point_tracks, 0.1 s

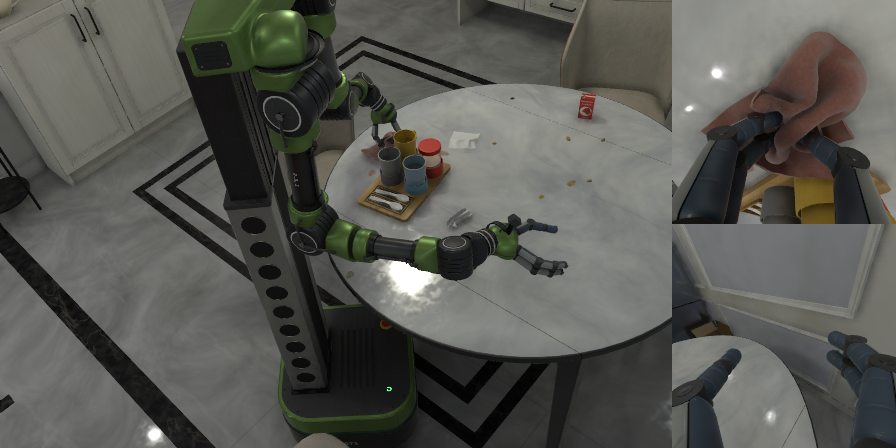R 480 53 1387, 99 14 2, -9 72 -68, 95, tips 0 -57 146, 12 55 146, -12 55 146. L 180 -283 2239, 14 83 55, 99 -8 -13, 6, tips 0 16 144, 12 -9 144, -12 -5 147. Base. Camera 2188, -15 -69 -71
0: (499.8, 239.2, 1.386)
1: (550.0, 228.0, 1.427)
2: (557.4, 267.2, 1.348)
3: (0.000, -0.057, 0.146)
4: (0.012, 0.055, 0.146)
5: (-0.012, 0.055, 0.146)
10: (382.5, 111.8, 2.173)
11: (389.3, 142.7, 2.237)
12: (382.1, 143.4, 2.240)
13: (0.000, 0.016, 0.144)
14: (0.012, -0.009, 0.144)
15: (-0.012, -0.005, 0.147)
base: (0.000, 0.000, 0.000)

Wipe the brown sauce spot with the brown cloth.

0: (499.8, 239.1, 1.386)
1: (550.0, 227.9, 1.427)
2: (557.5, 267.2, 1.348)
3: (0.000, -0.057, 0.145)
4: (0.012, 0.056, 0.146)
5: (-0.012, 0.056, 0.146)
10: (382.4, 113.4, 2.178)
11: (388.5, 144.3, 2.242)
12: (382.8, 144.8, 2.244)
13: (0.000, -0.008, 0.132)
14: (0.012, 0.006, 0.137)
15: (-0.012, 0.016, 0.135)
